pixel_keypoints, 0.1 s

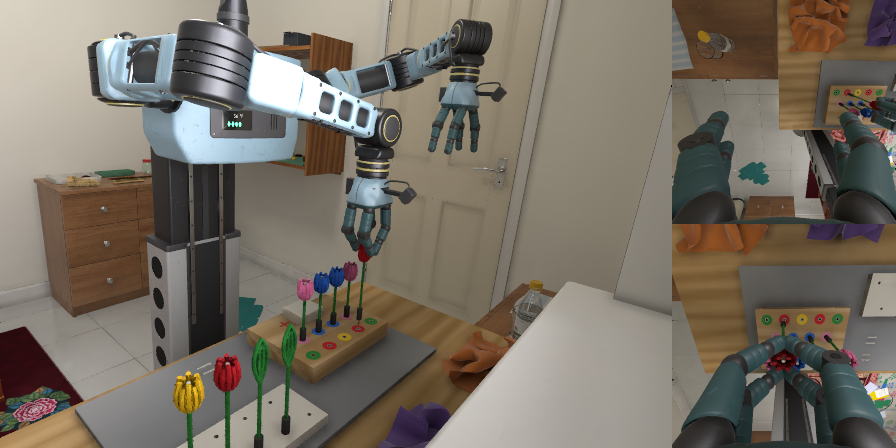R 56 42 779, -7 96 27, -65 17 -74, 0, tips 19 -4 131, 19 6 131, -19 5 131, -19 -6 131. L 260 -171 905, -7 96 27, -65 16 -74, 112, tips 19 66 131, 19 -66 131, -19 -66 131, -19 66 131. Base. Camera 465, 7 -96 -27

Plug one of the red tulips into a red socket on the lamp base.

R534440501532531504524535498t500514492i500477487m500478487r500522488 L625298500 B500500500
